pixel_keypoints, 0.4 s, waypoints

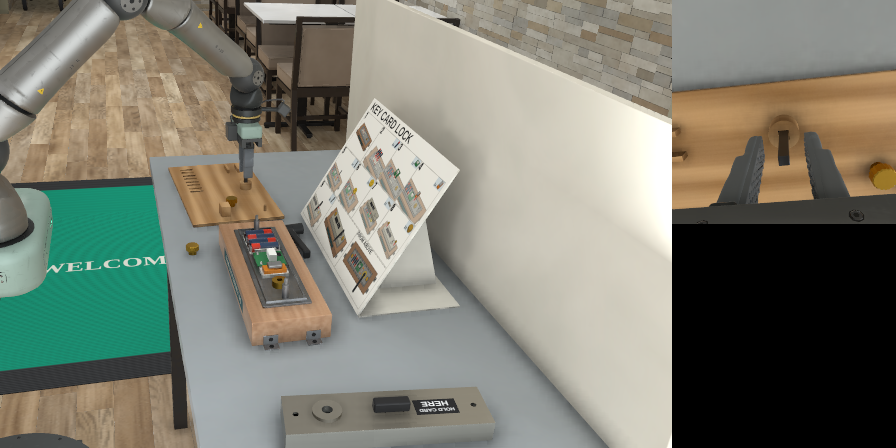R -210 -127 1646, -6 90 43, 34 42 -84, 32. Base. Camera 656, 6 -90 -43

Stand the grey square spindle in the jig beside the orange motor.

R410344500409416492410419508
